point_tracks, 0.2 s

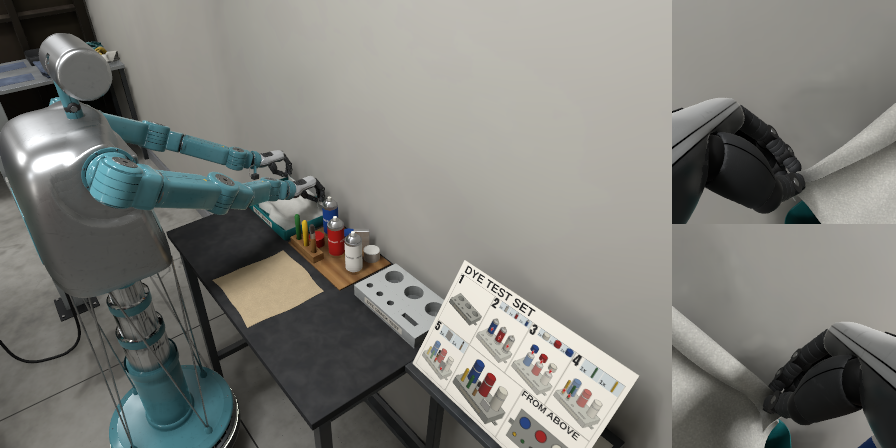R -66 -90 1801, 44 53 73, 69 -72 11, 0, tips 17 42 125, 21 56 125, 5 53 127. L -185 -195 1929, 44 53 72, -69 72 -11, 0, tips 17 -39 123, 21 -53 124, 5 -46 125. Base. Camera 1038, -4 -82 -57
0: (299.6, 177.3, 1.714)
1: (314.3, 199.5, 1.800)
2: (318.2, 195.5, 1.802)
3: (0.017, 0.042, 0.125)
4: (0.021, 0.056, 0.125)
5: (0.005, 0.053, 0.127)
10: (269.3, 151.7, 1.842)
11: (284.4, 173.6, 1.928)
12: (288.1, 169.8, 1.930)
13: (0.017, -0.039, 0.123)
14: (0.021, -0.053, 0.124)
15: (0.005, -0.046, 0.125)
base: (0.000, 0.000, 0.000)

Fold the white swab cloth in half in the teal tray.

0: (299.6, 177.6, 1.714)
1: (314.3, 199.7, 1.800)
2: (318.2, 195.7, 1.802)
3: (0.017, 0.061, 0.117)
4: (0.020, 0.048, 0.121)
5: (0.005, 0.044, 0.123)
10: (269.4, 152.2, 1.843)
11: (284.4, 174.0, 1.929)
12: (288.1, 170.3, 1.931)
13: (0.017, -0.050, 0.118)
14: (0.021, -0.047, 0.121)
15: (0.005, -0.040, 0.122)
